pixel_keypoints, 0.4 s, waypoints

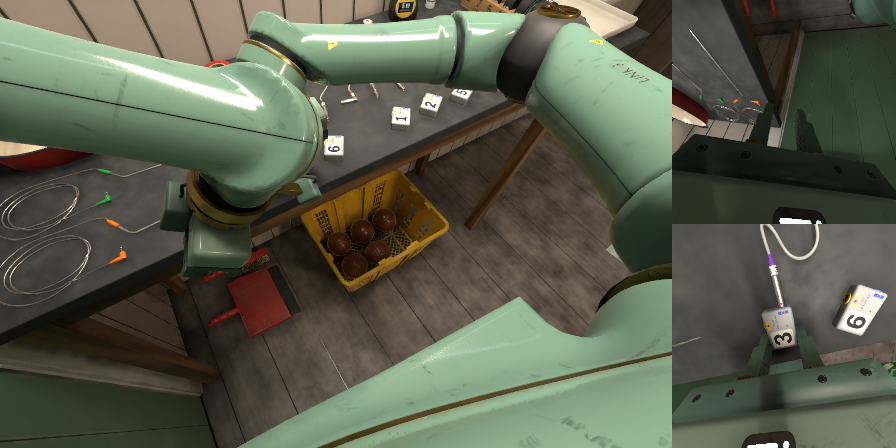R -75 -93 539, -4 46 89, 88 -41 25, 34. L -165 34 362, -55 47 70, 18 87 -45, 30. Camera 426, 0 -52 -85

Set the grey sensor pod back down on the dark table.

R448341501438430497473409504 L388462500
